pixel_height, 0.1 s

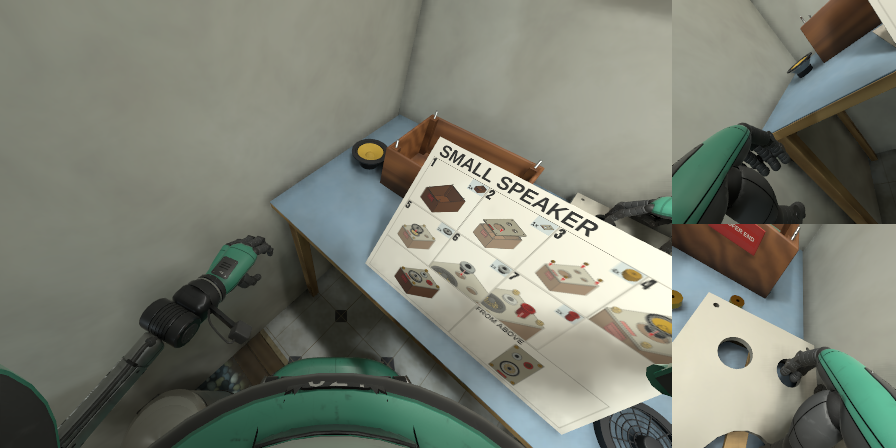R 660 486 291, 0 100 -1, -48 1 88, 83, tips 15 -2 124, 24 96 125, 7 96 126, -10 40 66, -21 39 60. L -176 534 247, 15 91 39, -35 41 -84, 46, tips 15 -17 124, 21 -77 125, 4 -77 125, -13 -77 121, -27 -79 109. Base. Head 0 50. Camera 528, -1 83 56, 100 1 0

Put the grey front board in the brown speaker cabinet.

R628237036500500499499t500500500i500500500m500500500r500500500l500500500 L261264000500500500501t500500500i500499501m501500500r500500500l500500500 B500500500
